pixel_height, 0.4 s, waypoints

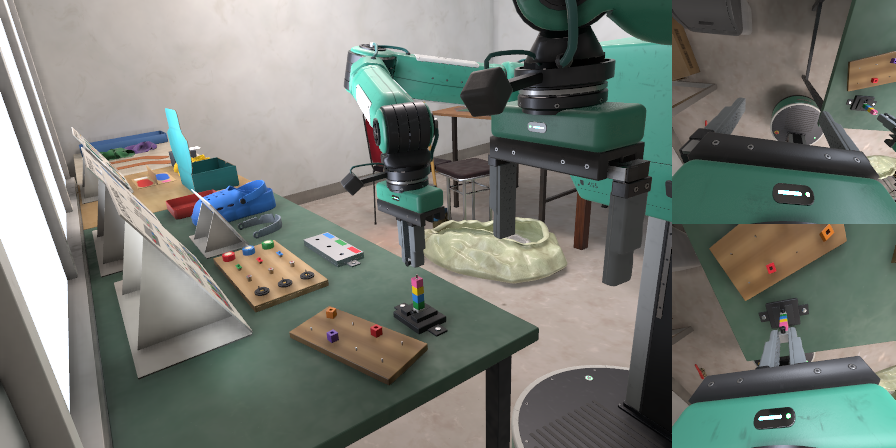R 88 323 684, 1 100 0, -49 0 87, 13. L 173 179 377, 0 100 0, -41 0 91, 110. Camera 443, -4 35 94, 99 11 0

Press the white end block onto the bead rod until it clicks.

R413257117500500500487 L553242264500500500500
